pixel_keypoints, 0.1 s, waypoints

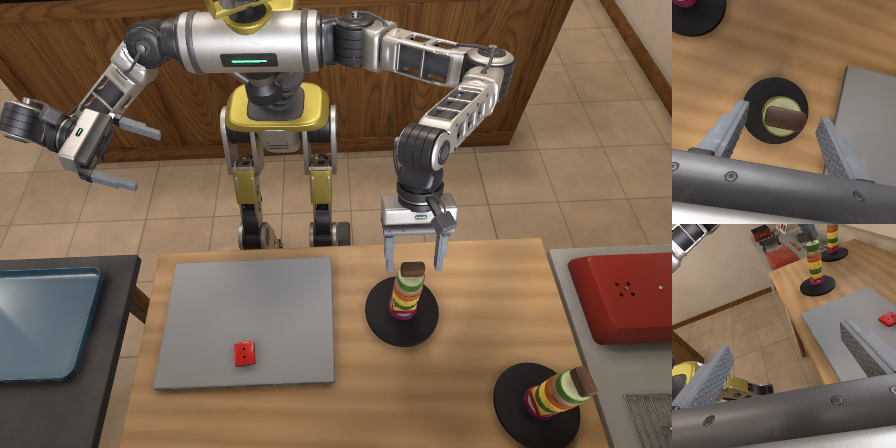R -360 -122 807, 94 28 19, -16 86 -48, 110. L 131 66 730, 4 84 55, -100 4 1, 70. Camera 1732, -3 -53 -85

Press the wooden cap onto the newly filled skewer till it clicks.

R239371499319362500293444500 L579434486546532487604528487
